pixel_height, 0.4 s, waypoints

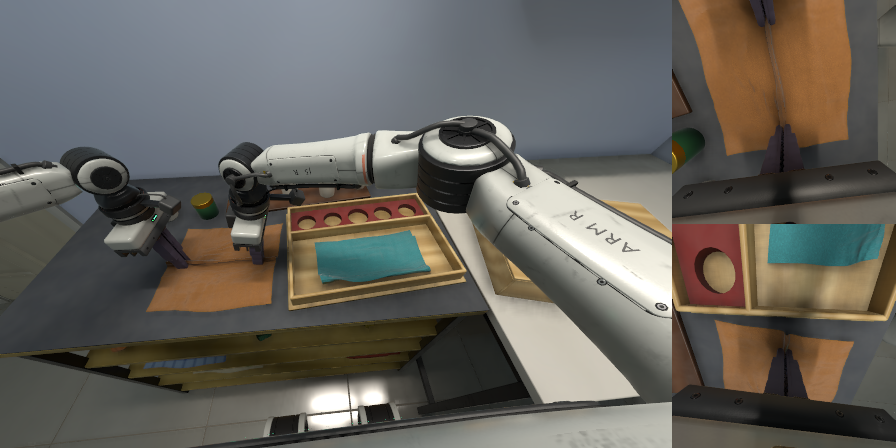R -189 457 305, -17 98 -1, 6 0 -100, 2. L -370 459 295, 0 100 1, 6 1 -100, 2. Base. Camera 472, 0 74 67, 100 0 0

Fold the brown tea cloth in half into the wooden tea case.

R257255021500500500501 L179260018499500500501 B500500500
